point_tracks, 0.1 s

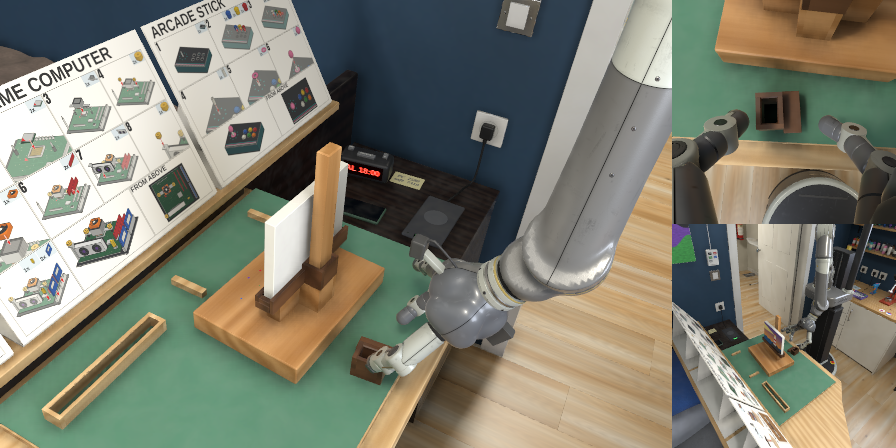R 80 150 847, -58 44 68, 46 -51 72, 71, tips 0 -48 176, 30 125 157, 0 46 178, -30 125 157. Base. Camera 709, 8 -79 -61
0: (459.0, 303.5, 0.765)
1: (381.0, 358.0, 0.814)
2: (407.5, 314.1, 0.880)
3: (0.000, -0.048, 0.176)
4: (0.030, 0.125, 0.157)
5: (0.000, 0.046, 0.178)
6: (-0.030, 0.125, 0.157)
base: (0.000, 0.000, 0.000)

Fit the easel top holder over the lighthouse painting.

0: (456.2, 302.5, 0.766)
1: (379.6, 359.1, 0.814)
2: (405.3, 314.5, 0.881)
5: (0.000, 0.047, 0.178)
6: (-0.030, 0.124, 0.157)
